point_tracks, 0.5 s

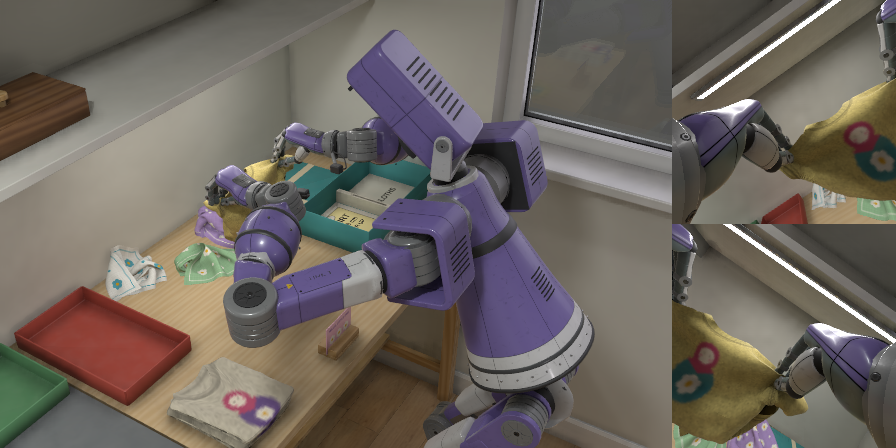R -138 -154 1925, -62 47 63, -68 -73 -12, 1, tips 14 33 124, 22 49 125, 1 50 127, -13 47 122. L -250 -59 1781, -51 38 77, 57 82 -3, 0, tips 15 -36 124, 22 -50 126, 3 -46 125, -13 -47 122. Base. Camera 1281, 0 -83 -55
0: (306.6, 130.3, 1.849)
1: (279.5, 161.1, 1.926)
2: (273.3, 154.5, 1.924)
3: (0.014, 0.033, 0.124)
4: (0.022, 0.049, 0.125)
5: (0.001, 0.050, 0.127)
6: (-0.013, 0.047, 0.122)
10: (243.9, 172.5, 1.689)
11: (223.1, 199.9, 1.781)
12: (217.9, 192.4, 1.781)
13: (0.015, -0.036, 0.124)
14: (0.022, -0.050, 0.126)
15: (0.003, -0.046, 0.125)
16: (-0.013, -0.047, 0.122)
base: (0.000, 0.000, 0.000)

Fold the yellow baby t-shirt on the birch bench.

0: (305.4, 135.6, 1.871)
1: (280.4, 167.7, 1.948)
2: (274.3, 162.0, 1.946)
3: (0.018, 0.066, 0.109)
4: (0.018, 0.029, 0.115)
5: (0.005, 0.037, 0.120)
10: (242.9, 178.7, 1.708)
11: (224.8, 207.4, 1.801)
12: (219.7, 200.1, 1.803)
13: (0.019, -0.068, 0.109)
14: (0.019, -0.029, 0.115)
15: (0.005, -0.037, 0.120)
16: (-0.013, -0.048, 0.122)
